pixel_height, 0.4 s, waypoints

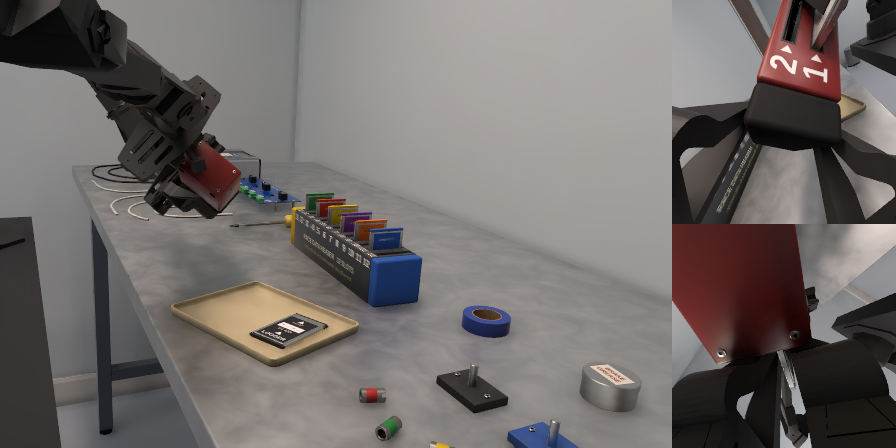R -218 135 861, -20 44 88, -54 69 -47, 4. L -175 193 914, 64 5 -77, -57 70 -43, 49. Camera 326, 2 25 97, 100 -6 0

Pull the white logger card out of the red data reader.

R171149193504494506496 L211186132500500500489
